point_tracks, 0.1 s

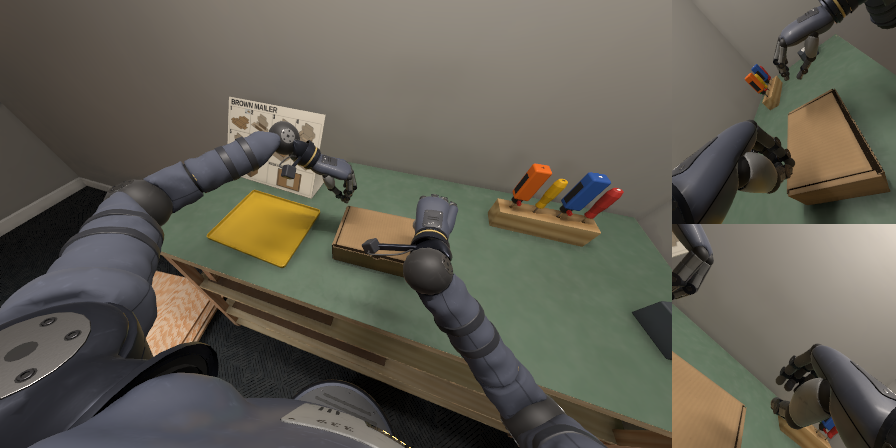R 218 -17 545, 35 7 93, 18 -98 1, 17, tips 15 32 124, 21 64 126, 4 63 125, -12 64 122, -28 67 110. L 22 -74 636, 21 65 73, -98 12 18, 0, tips 14 -46 123, 22 -53 125, 4 -51 124, -13 -51 122, -27 -53 109. Base. Head 19 49. Camera 1475, 0 -66 -75
0: (425.9, 209.9, 0.433)
1: (423.2, 223.5, 0.545)
2: (425.9, 208.6, 0.545)
3: (0.015, 0.032, 0.124)
4: (0.021, 0.064, 0.126)
5: (0.004, 0.063, 0.125)
6: (-0.012, 0.064, 0.122)
7: (-0.028, 0.067, 0.110)
10: (333.6, 161.0, 0.548)
11: (339.3, 197.5, 0.638)
12: (346.2, 196.5, 0.634)
13: (0.014, -0.046, 0.123)
14: (0.022, -0.053, 0.125)
15: (0.004, -0.051, 0.124)
16: (-0.013, -0.051, 0.122)
17: (-0.027, -0.053, 0.109)
base: (0.000, 0.000, 0.000)
head: (0.335, 0.849)

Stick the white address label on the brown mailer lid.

0: (459.9, 211.4, 0.419)
1: (445.6, 232.9, 0.529)
2: (447.1, 214.2, 0.536)
3: (0.015, 0.027, 0.124)
4: (0.021, 0.067, 0.125)
5: (0.004, 0.067, 0.125)
6: (-0.013, 0.067, 0.122)
7: (-0.028, 0.069, 0.109)
10: (333.1, 161.2, 0.549)
11: (338.8, 197.6, 0.639)
12: (345.7, 196.6, 0.635)
13: (0.017, -0.063, 0.115)
14: (0.020, -0.041, 0.120)
15: (0.005, -0.046, 0.122)
head: (0.334, 0.849)
